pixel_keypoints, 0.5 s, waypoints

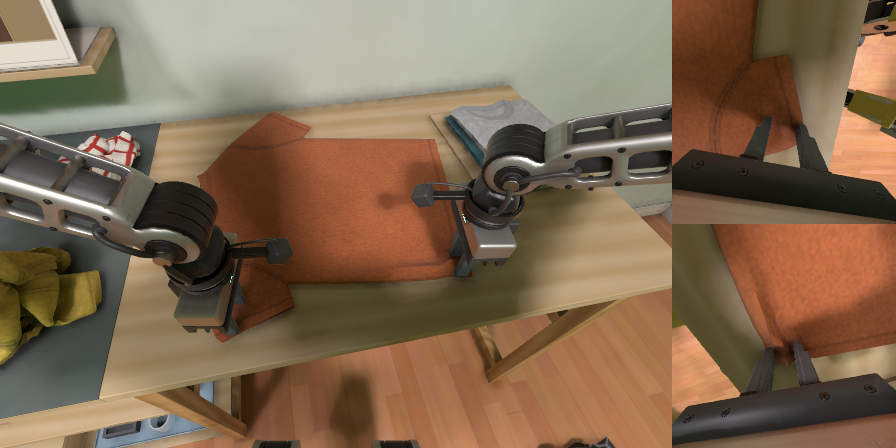R 198 57 526, 1 61 79, 0 -79 61, 27. L -147 127 470, 0 62 79, -1 79 -62, 35. Base. Head 0 52. Camera 1263, 0 -62 -79

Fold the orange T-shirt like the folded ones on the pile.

R647483504623567513619541494 L371569505395650516400614492 B500500500
